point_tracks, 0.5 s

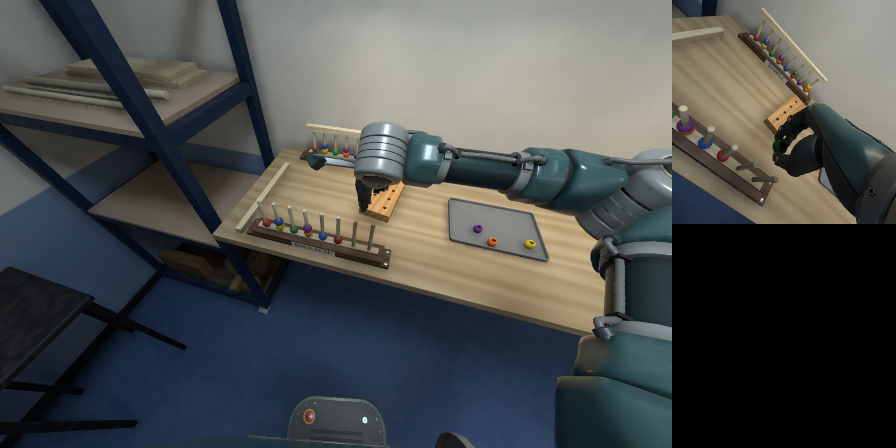R 68 -52 538, 2 64 76, 14 -76 64, 14, tips 15 31 124, 24 60 126, 6 59 125, -10 43 56, -22 42 51. Base. Camera 1422, 0 -65 -76
0: (367.9, 157.9, 0.447)
1: (362.8, 206.2, 0.527)
2: (363.6, 196.4, 0.549)
3: (0.015, 0.031, 0.124)
4: (0.024, 0.060, 0.126)
5: (0.006, 0.059, 0.125)
6: (-0.010, 0.043, 0.056)
7: (-0.022, 0.042, 0.051)
base: (0.000, 0.000, 0.000)

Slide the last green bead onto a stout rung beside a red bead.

0: (341.0, 162.3, 0.440)
1: (340.5, 208.5, 0.525)
2: (341.4, 202.5, 0.538)
3: (0.017, 0.045, 0.120)
4: (0.022, 0.052, 0.123)
5: (0.006, 0.054, 0.123)
7: (-0.022, 0.042, 0.050)
